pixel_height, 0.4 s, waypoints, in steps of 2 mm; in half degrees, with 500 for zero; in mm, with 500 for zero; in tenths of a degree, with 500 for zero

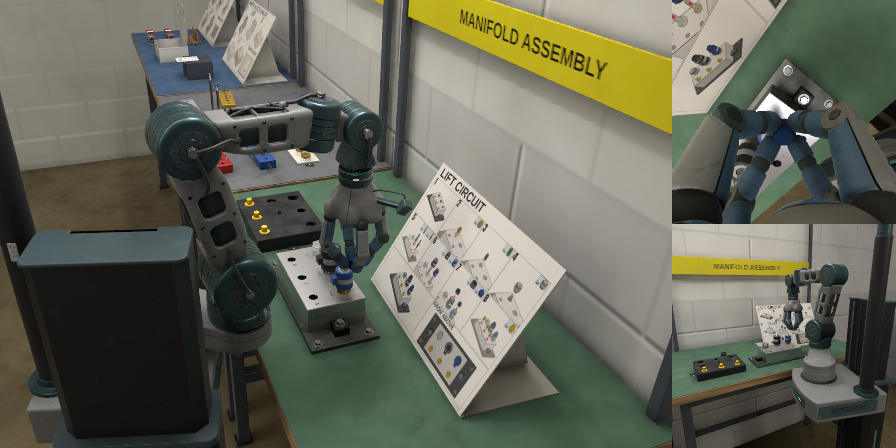R 39 640 1004, 1 100 0, -97 1 -24, 18, tips 0 -18 157, 18 0 157, 0 19 157, -19 0 157. Base. Camera 1701, 0 49 87, 100 -1 0

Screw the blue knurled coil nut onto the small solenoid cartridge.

R343251528500489501485t500510495i486500493m500485493r512500494 B500500500
